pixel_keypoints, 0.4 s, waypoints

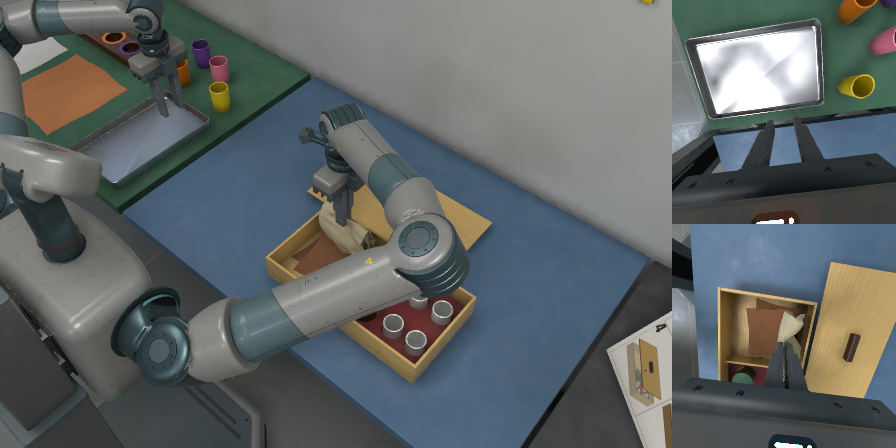R 16 -13 1339, 1 64 77, 66 -59 48, 4. L -407 -290 1560, 1 64 77, 65 -59 48, 35. Base. Camera 1153, -1 -64 -77

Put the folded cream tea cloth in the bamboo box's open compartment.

R484487507483544508488537506 L325264500 B500500500
